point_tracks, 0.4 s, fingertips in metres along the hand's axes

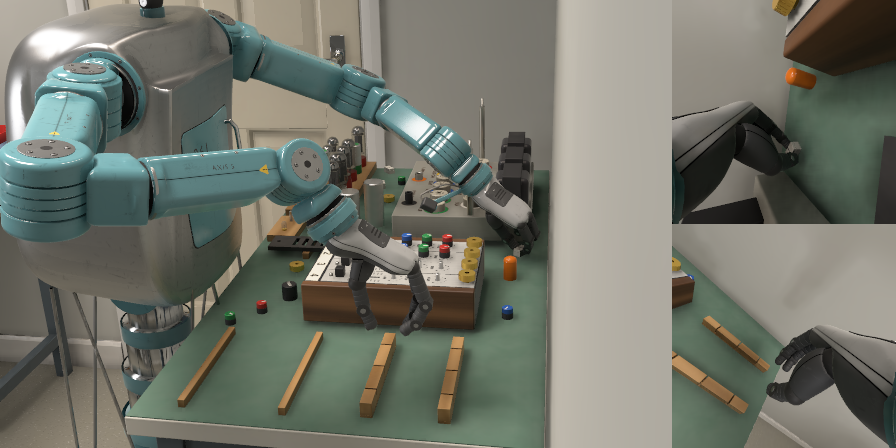R 66 120 1104, 5 93 36, 97 4 -23, 30, tips 15 24 124, 24 69 126, 6 69 125. L 331 40 1596, 38 68 62, -72 -21 67, 2, tips 15 -34 124, 16 -58 125, 7 -44 70. Base. Camera 643, -6 -93 -36
0: (385.0, 229.5, 1.061)
1: (368.4, 318.2, 1.110)
2: (408.0, 320.7, 1.099)
3 thumb: (0.015, 0.024, 0.124)
4 index: (0.024, 0.069, 0.126)
5 middle: (0.006, 0.069, 0.125)
10: (502.1, 198.3, 1.521)
11: (514.5, 243.8, 1.603)
12: (525.0, 246.6, 1.588)
13 thumb: (0.015, -0.034, 0.124)
14 index: (0.016, -0.058, 0.125)
15 middle: (0.007, -0.044, 0.070)
base: (0.000, 0.000, 0.000)

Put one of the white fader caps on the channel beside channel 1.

0: (385.0, 229.8, 1.061)
1: (368.4, 318.5, 1.110)
2: (408.1, 320.9, 1.099)
4 index: (0.024, 0.070, 0.126)
5 middle: (0.007, 0.069, 0.125)
10: (502.2, 192.7, 1.517)
11: (515.0, 238.8, 1.599)
12: (524.6, 241.3, 1.586)
13 thumb: (0.016, -0.045, 0.121)
14 index: (0.018, -0.048, 0.121)
15 middle: (0.007, -0.044, 0.066)
